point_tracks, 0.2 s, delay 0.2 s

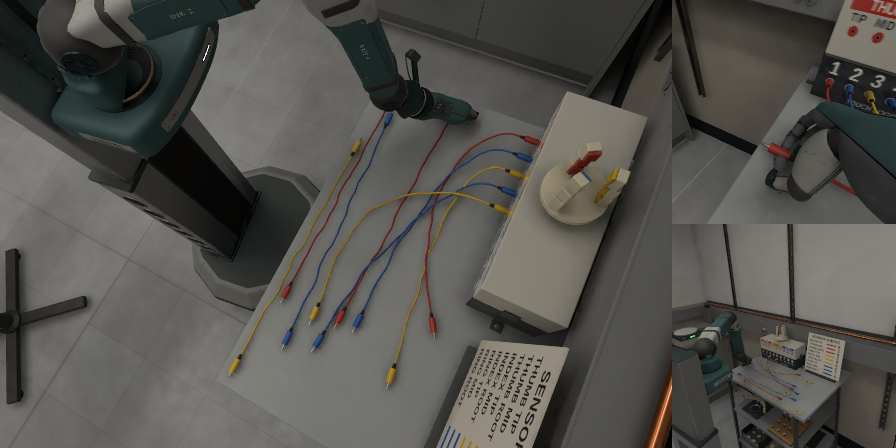R 276 -260 1053, 33 -14 93, 89 39 -26, 4, tips 19 33 106, 19 60 108, 6 44 74. Base. Camera 945, -13 -31 -94
0: (449.6, 105.4, 0.941)
1: (449.9, 108.8, 1.056)
2: (459.7, 112.1, 1.050)
3: (0.019, 0.033, 0.106)
4: (0.019, 0.060, 0.108)
5: (0.006, 0.044, 0.074)
base: (0.000, 0.000, 0.000)

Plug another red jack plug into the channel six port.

0: (449.1, 106.2, 0.945)
1: (450.1, 109.7, 1.059)
2: (458.3, 112.6, 1.054)
3: (0.019, 0.042, 0.101)
4: (0.020, 0.049, 0.103)
5: (0.007, 0.044, 0.071)
